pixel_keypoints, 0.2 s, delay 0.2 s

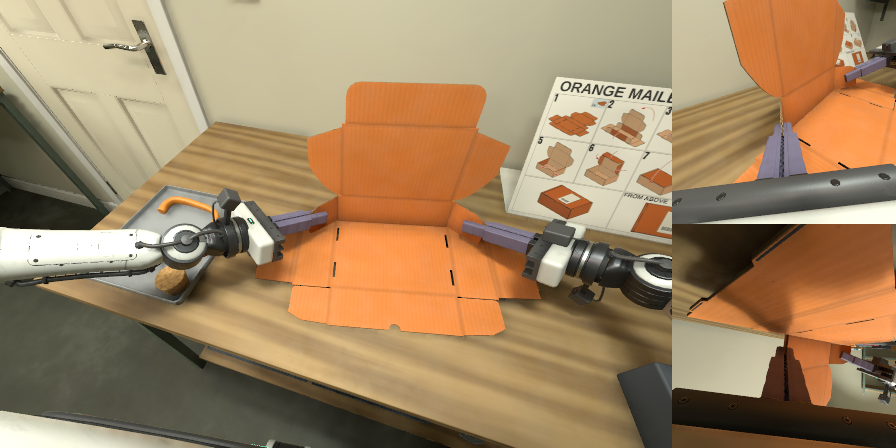R 275 4 564, -66 -30 69, -73 46 -50, 2. L -35 -16 582, 78 -20 60, 59 55 -59, 2. Base. Head 9 49. Camera 1297, 0 -66 -75

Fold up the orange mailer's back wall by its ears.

R686542499627503514622508522 L442516491490495520484489511 B500500500 E500500
